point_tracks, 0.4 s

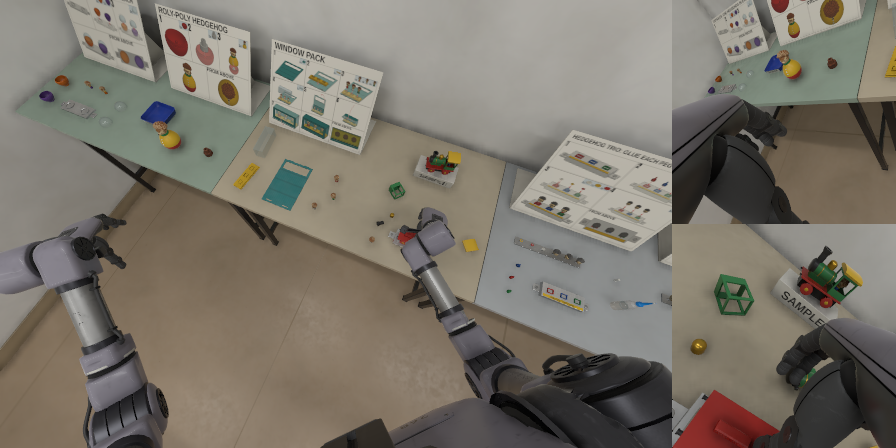R 287 11 882, 0 36 93, 39 -86 33, 62, tips 15 8 124, 24 85 126, 5 85 126, -11 40 66, -27 37 59. L -553 49 659, 0 36 93, 36 87 -34, 96, tips 15 12 123, 26 -105 124, 5 -106 125, -16 -106 122, -40 -102 103. Base. Camera 882, 0 -36 -93
0: (431.3, 212.3, 0.770)
1: (415.5, 236.9, 0.869)
2: (422.4, 216.1, 0.896)
3: (0.015, 0.008, 0.124)
4: (0.024, 0.085, 0.126)
5: (0.005, 0.085, 0.126)
6: (-0.011, 0.040, 0.066)
7: (-0.027, 0.037, 0.059)
10: (73.9, 225.8, 0.547)
11: (120.1, 263.3, 0.639)
12: (116.4, 222.6, 0.678)
13: (0.015, 0.012, 0.123)
14: (0.026, -0.105, 0.124)
15: (0.005, -0.106, 0.125)
16: (-0.016, -0.106, 0.122)
17: (-0.040, -0.102, 0.103)
base: (0.000, 0.000, 0.000)

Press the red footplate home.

0: (429.7, 216.0, 0.779)
1: (414.6, 239.4, 0.879)
2: (421.3, 219.2, 0.904)
3: (0.015, 0.010, 0.125)
5: (0.005, 0.086, 0.126)
10: (73.9, 226.1, 0.547)
11: (120.1, 263.6, 0.639)
12: (116.5, 222.9, 0.678)
